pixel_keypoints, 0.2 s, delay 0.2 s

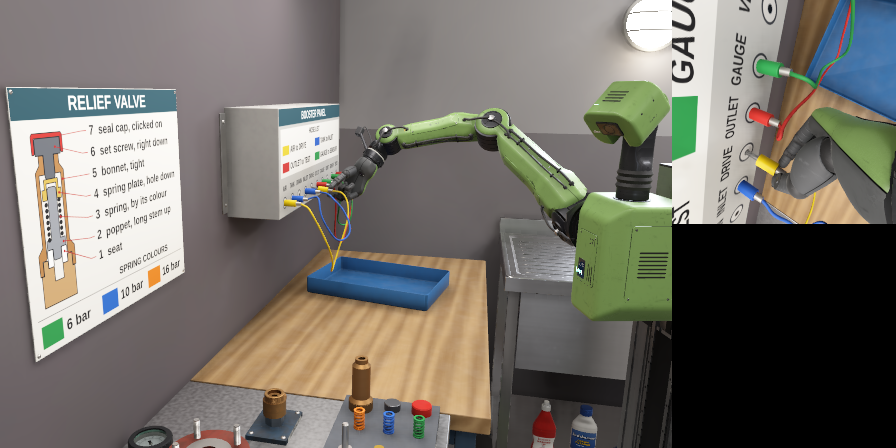R -11 -94 1603, -68 35 -64, -16 79 60, 2, tips 15 36 124, 15 63 126, 7 44 74, -10 40 66. Base. Camera 599, 1 -98 -22

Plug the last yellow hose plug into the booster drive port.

R524428500496444502494450499t500507497i501490497m500500497r500500497 B500500500
